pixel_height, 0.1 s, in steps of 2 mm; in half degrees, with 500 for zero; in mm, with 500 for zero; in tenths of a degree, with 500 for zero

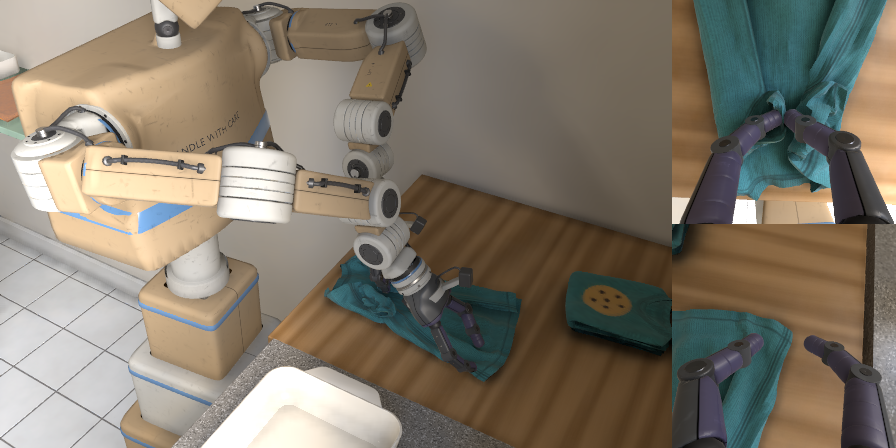R 213 771 734, 62 74 -25, -37 0 -93, 38, tips 0 -28 146, 0 27 147. L 90 784 915, 16 98 -14, -38 -7 -92, 0, tips 0 7 147, 0 -9 148. Base. Camera 1720, 0 58 81, 100 0 0

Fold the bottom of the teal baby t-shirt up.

R472352473t500500500i500500500 L386282468499500500500t500482491i500526486 B500500500
